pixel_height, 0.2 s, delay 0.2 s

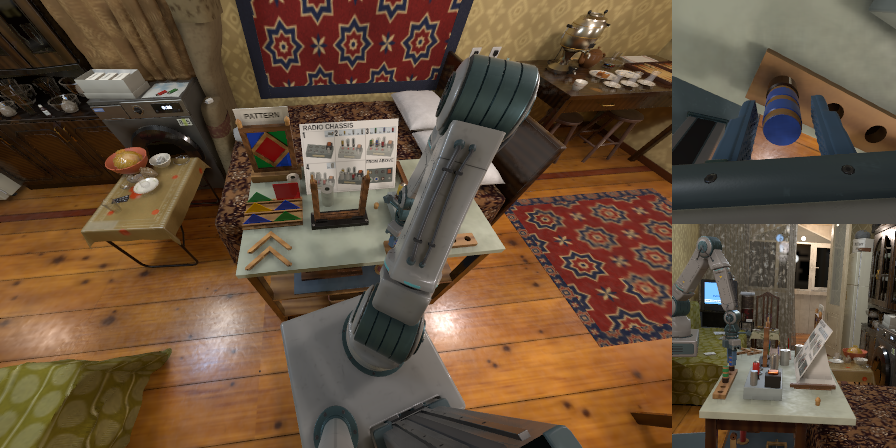R 223 699 442, 0 100 0, 78 0 63, 45. Base. Camera 766, 0 81 59, 100 0 0

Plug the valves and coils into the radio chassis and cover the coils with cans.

R394240054500500500500 B500500500
